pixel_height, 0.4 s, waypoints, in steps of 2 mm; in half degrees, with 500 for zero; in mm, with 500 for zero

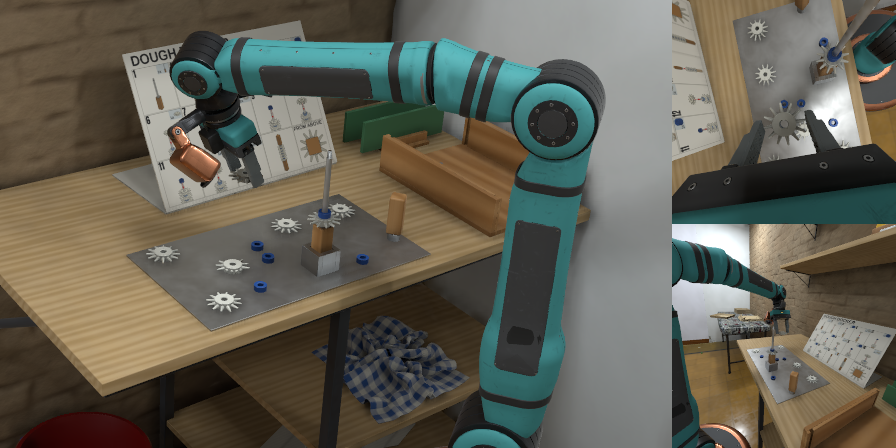R -85 831 1697, 32 91 25, 62 0 -78, 57. Camera 1820, 4 48 88, 100 -8 0

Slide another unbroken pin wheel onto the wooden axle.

R315133537500500499490
